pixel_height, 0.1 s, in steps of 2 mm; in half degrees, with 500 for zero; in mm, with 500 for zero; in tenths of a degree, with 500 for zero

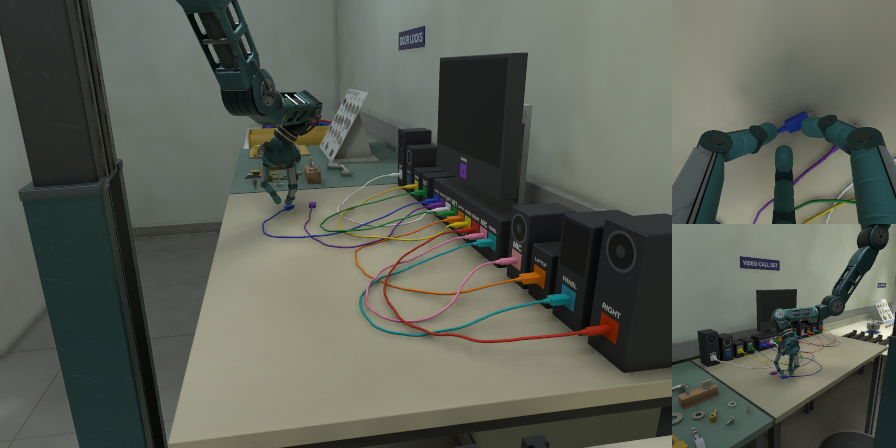R -145 324 1255, 1 100 1, 100 -1 9, 25, tips 0 -17 153, 24 14 152, -15 8 153. Base. Camera 1210, -1 30 95, 100 3 0

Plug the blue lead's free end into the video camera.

R284197443500500500506t500500500i509505501m500500500 B500500500
